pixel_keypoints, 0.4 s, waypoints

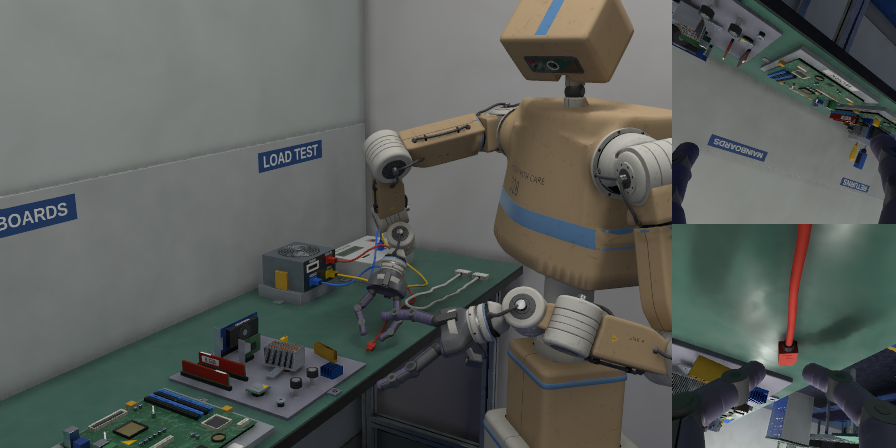R 84 243 1666, -30 88 -37, 95 22 -23, 27, tips 0 -22 146, 0 22 147. L 83 204 1215, -89 29 35, -9 63 -77, 126, tips 0 75 146, 0 -74 147. Base. Camera 689, -2 -97 -25

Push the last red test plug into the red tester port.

R552592498526660499545669499i500500500 L618657500548736500551635500 B500500500
